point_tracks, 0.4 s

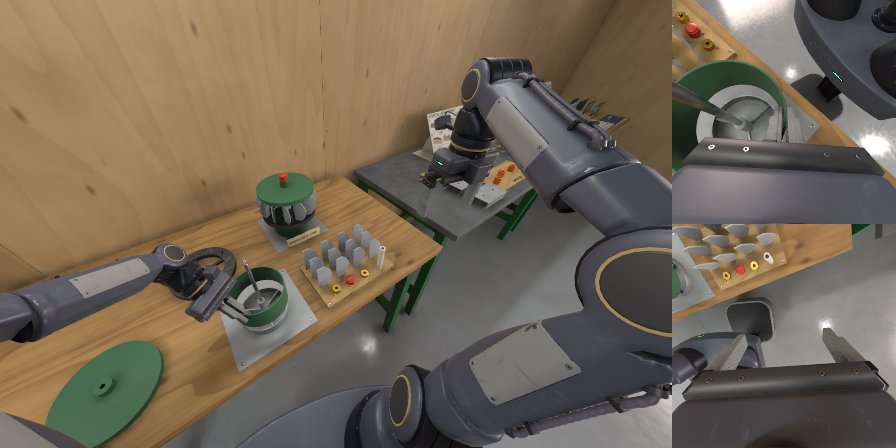R 238 -42 486, 0 75 66, 94 -23 26, 110. L -236 237 575, 65 68 35, -27 63 -72, 5. Base. Camera 673, 0 -75 -66
0: (466.3, 150.2, 0.406)
1: (419.5, 209.9, 0.469)
2: (468.2, 197.6, 0.503)
10: (203.2, 288.6, 0.533)
11: (240.3, 320.1, 0.566)
12: (245.9, 310.9, 0.584)
base: (0.000, 0.000, 0.000)

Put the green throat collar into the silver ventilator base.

0: (466.4, 150.2, 0.406)
1: (419.6, 210.0, 0.469)
2: (468.2, 197.6, 0.503)
10: (207.4, 294.8, 0.550)
11: (243.8, 323.8, 0.586)
12: (247.9, 316.6, 0.601)
